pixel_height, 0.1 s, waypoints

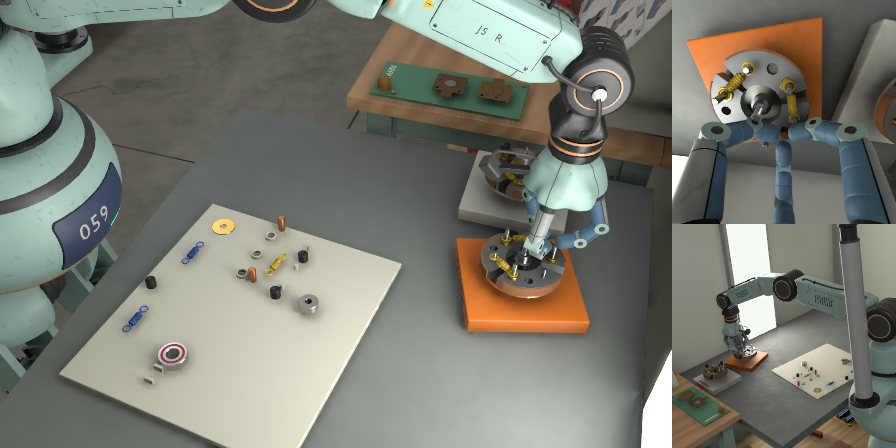R 270 655 687, 0 100 0, 63 0 78, 12, tips 0 -14 132, 12 7 132, -13 7 133. Base. Camera 717, 0 67 74, 100 0 0

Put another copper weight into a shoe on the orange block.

R549238073500501500503t500498500i502501500m499501500 B500500500
